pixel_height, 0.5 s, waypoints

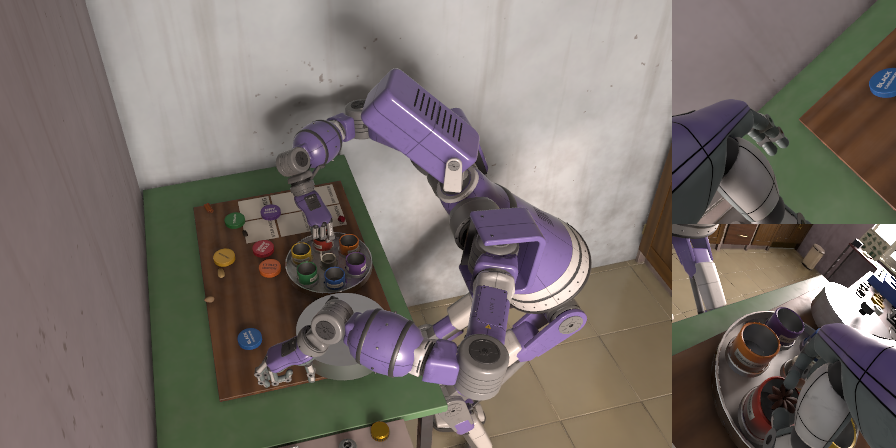R -101 1343 1455, 0 100 0, 51 0 -86, 14, tips 17 25 107, 18 64 108, 6 45 64, -10 43 57. L -161 1279 947, 0 100 0, 100 0 1, 79, tips 15 1 125, 24 -93 126, 6 -94 126, -10 -40 66. Base. Camera 1396, -3 67 75, 100 5 0

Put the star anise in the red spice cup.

R321235057500500500509t499493500i499510499m500499504r500499503 L288377117500500500501t500500500i500500500m500500500r500500500 B500500500
